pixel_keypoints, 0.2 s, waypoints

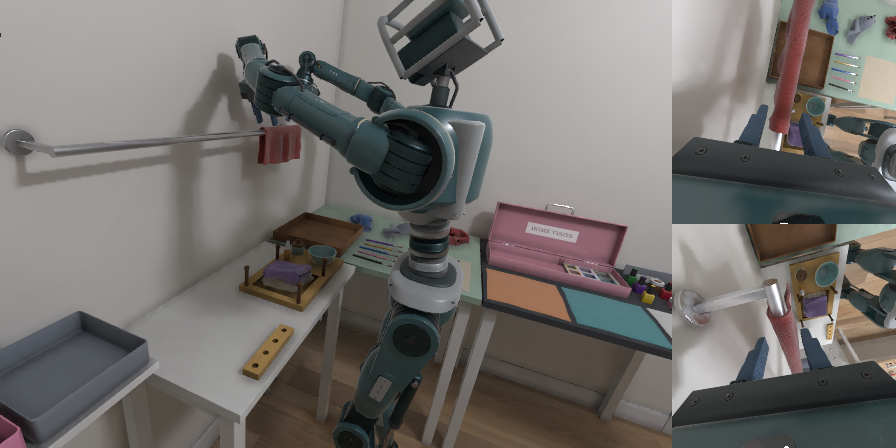R -149 -384 1208, -23 97 3, 92 22 -31, 46. L -218 -328 1042, 7 70 71, 92 23 -32, 44. Base. Camera 586, 10 -93 -36

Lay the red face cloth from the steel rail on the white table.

R466302505 L420296507 B500500500
